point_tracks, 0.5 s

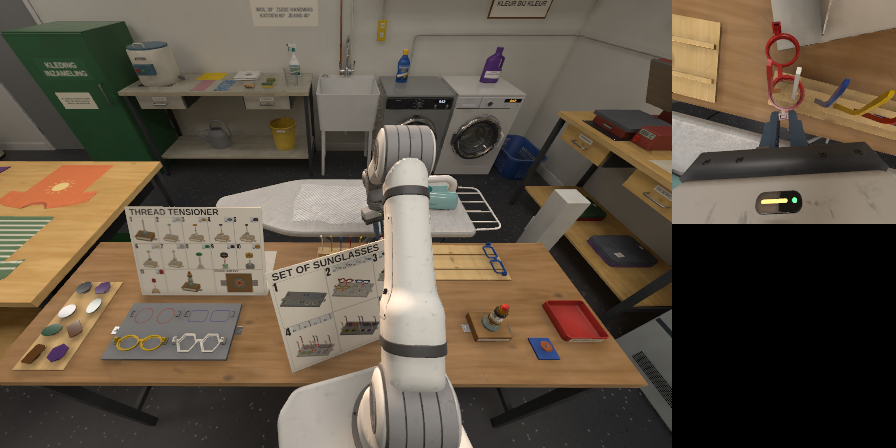R 163 40 952, 17 83 53, -95 28 -13, 12. Base. Head -14 44. Camera 1636, 0 -72 -70
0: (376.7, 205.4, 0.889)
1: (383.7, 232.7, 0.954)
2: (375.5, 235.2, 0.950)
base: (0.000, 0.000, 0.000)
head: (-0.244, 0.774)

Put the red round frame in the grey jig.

0: (378.2, 196.2, 0.856)
1: (383.8, 225.6, 0.920)
2: (378.5, 227.2, 0.918)
